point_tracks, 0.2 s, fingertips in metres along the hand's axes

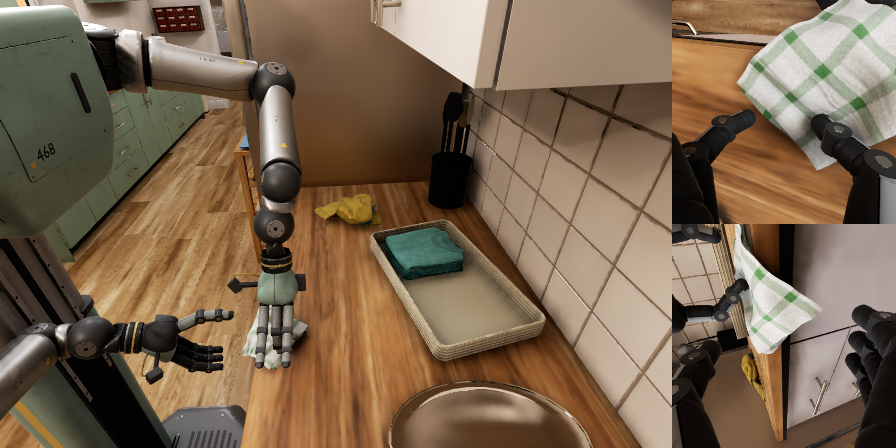R -247 243 766, 91 12 39, -30 84 45, 112, tips 0 -66 145, 23 64 147, 0 64 147, -23 64 147. L -109 228 728, 3 97 24, 1 -24 97, 47, tips 0 33 145, 23 -101 130, 0 -32 147, -23 -100 131. Base. Camera 1524, -4 -83 -55
0: (157.0, 336.7, 0.720)
1: (224.3, 314.5, 0.736)
2: (214.4, 357.6, 0.795)
3 thumb: (0.000, -0.066, 0.145)
4 index: (0.023, 0.064, 0.147)
5 middle: (0.000, 0.064, 0.147)
6 ring: (-0.023, 0.064, 0.147)
10: (277.1, 280.0, 0.700)
11: (283.5, 326.7, 0.760)
12: (278.4, 344.6, 0.695)
13 thumb: (0.000, 0.033, 0.145)
14 index: (0.023, -0.101, 0.130)
15 middle: (0.000, -0.032, 0.147)
16 ring: (-0.023, -0.100, 0.131)
base: (0.000, 0.000, 0.000)

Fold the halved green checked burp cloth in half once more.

0: (157.0, 336.7, 0.720)
1: (224.4, 314.4, 0.736)
2: (214.5, 357.6, 0.796)
3 thumb: (0.000, -0.065, 0.145)
10: (273.8, 280.0, 0.701)
11: (280.4, 326.6, 0.762)
12: (274.8, 344.8, 0.696)
13 thumb: (0.000, 0.034, 0.145)
14 index: (0.023, -0.102, 0.129)
16 ring: (-0.023, -0.103, 0.128)
